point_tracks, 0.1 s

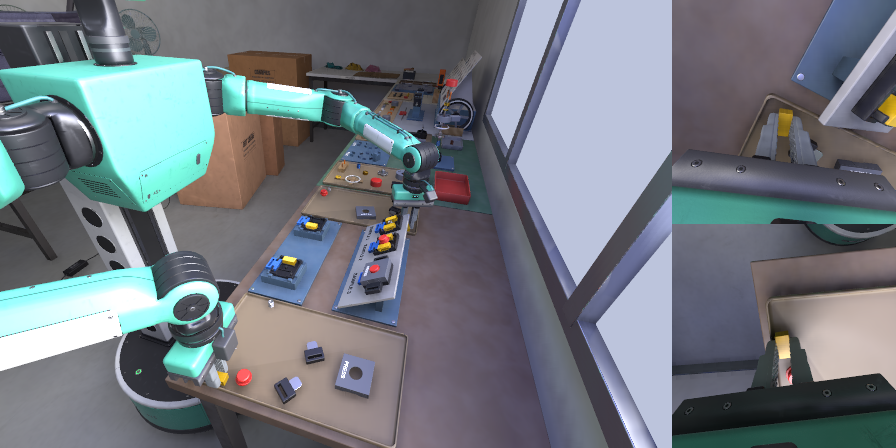R -201 250 501, -3 82 57, 20 -55 81, 14. L 211 0 886, -3 82 57, -100 -2 -2, 14. Base. Camera 521, 3 -82 -57
0: (198.9, 327.8, 0.433)
1: (209.7, 382.4, 0.487)
2: (220.5, 362.8, 0.515)
10: (413.1, 186.9, 0.818)
11: (400.3, 222.9, 0.886)
12: (411.7, 223.1, 0.887)
base: (0.000, 0.000, 0.000)

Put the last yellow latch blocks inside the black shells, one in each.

0: (197.6, 325.8, 0.428)
1: (211.0, 376.8, 0.489)
2: (217.4, 365.1, 0.505)
10: (414.0, 184.3, 0.814)
11: (403.3, 220.7, 0.882)
12: (410.2, 220.8, 0.882)
